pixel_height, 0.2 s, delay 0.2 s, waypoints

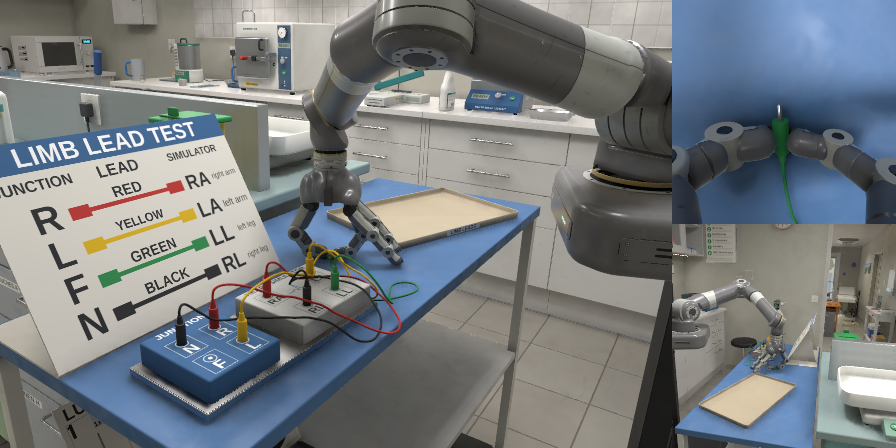R -5 406 979, 1 100 0, 100 -1 -7, 7, tips 0 -18 157, 30 122 159, 0 12 159, -30 123 159. Base. Camera 409, 0 33 94, 100 -1 0

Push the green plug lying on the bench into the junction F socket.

R330257001500500500493t500504499i500489509m500494497r500487510 B500500500
